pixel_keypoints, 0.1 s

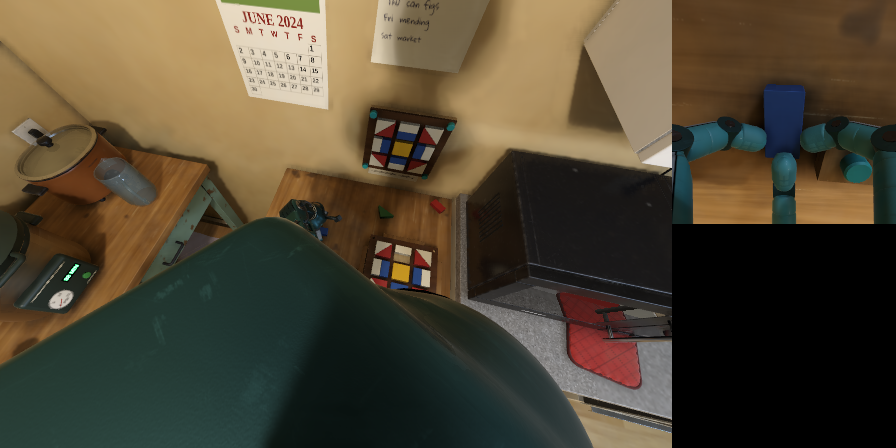R -83 25 929, 0 46 89, -63 69 -36, 18, tips 0 -25 137, 21 12 137, -3 2 126. Base. Head 54 62. Camera 846, 0 -46 -89

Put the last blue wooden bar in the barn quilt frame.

R476485501480505498476512503t500509494i488492493m492505506 B500500500
